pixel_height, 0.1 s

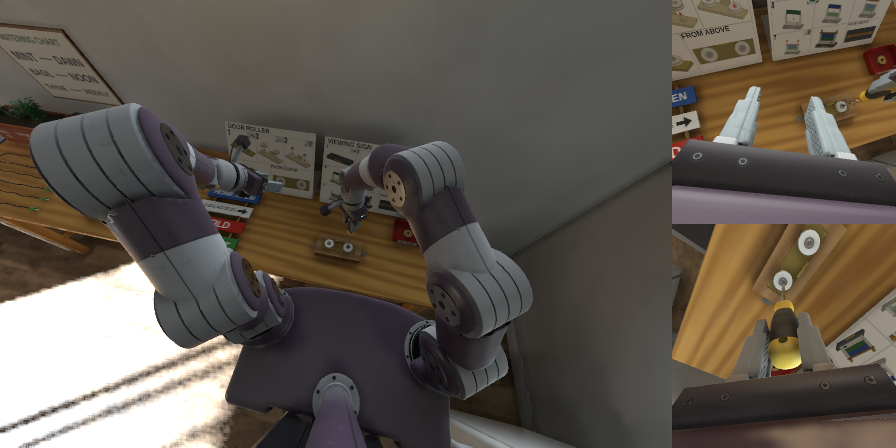R 52 656 399, 2 100 1, -55 0 83, 31. L -194 508 452, 39 75 54, 81 0 -59, 50. Base. Camera 884, 0 86 52, 100 0 0

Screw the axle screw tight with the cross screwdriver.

R350222228499447500491 L270181375 B500500500
